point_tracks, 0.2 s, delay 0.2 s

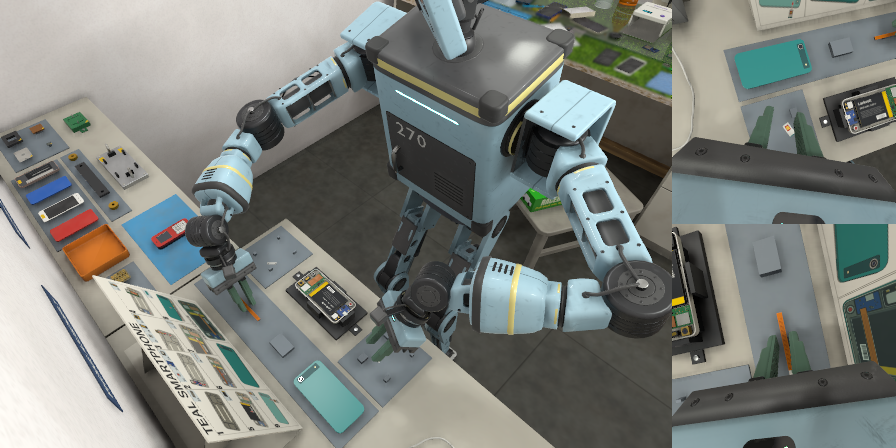R -214 189 1124, 33 84 43, -74 52 -43, 16. L 81 253 960, -45 68 58, -24 -71 66, 30. Base. Camera 1845, -4 -66 -75
0: (223.6, 261.9, 1.072)
1: (251.6, 297.7, 1.131)
2: (239.2, 306.6, 1.116)
10: (406.2, 313.2, 0.890)
11: (371.0, 336.0, 0.976)
12: (378.3, 357.6, 0.943)
base: (0.000, 0.000, 0.000)

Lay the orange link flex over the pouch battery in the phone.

0: (224.0, 264.2, 1.078)
1: (252.3, 299.4, 1.138)
2: (240.0, 308.3, 1.123)
10: (406.1, 313.2, 0.891)
11: (371.0, 336.1, 0.976)
12: (378.2, 357.7, 0.943)
